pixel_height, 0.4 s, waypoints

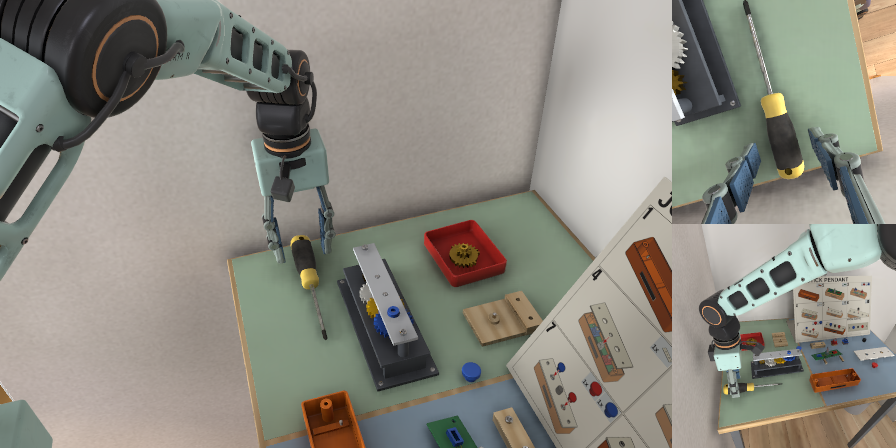R -97 606 681, 0 100 0, -97 0 -22, 60. Base. Camera 652, -5 64 77, 100 7 0

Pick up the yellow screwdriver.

R302250030500500500500
